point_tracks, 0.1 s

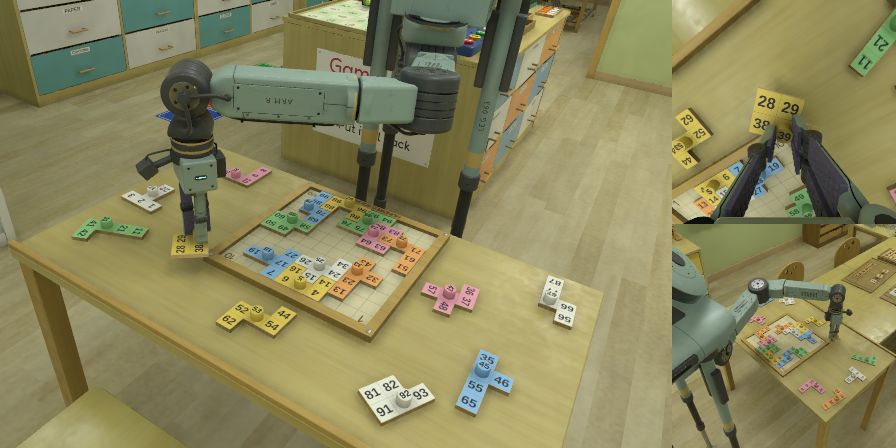R -232 7 903, -8 83 55, -43 -53 73, 19. Base. Camera 603, 8 -82 -56
0: (193.3, 164.4, 0.837)
1: (200.8, 233.6, 0.889)
2: (195.2, 221.4, 0.917)
base: (0.000, 0.000, 0.000)

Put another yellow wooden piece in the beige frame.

0: (225.7, 159.0, 0.862)
1: (234.0, 224.5, 0.920)
2: (223.1, 216.1, 0.939)
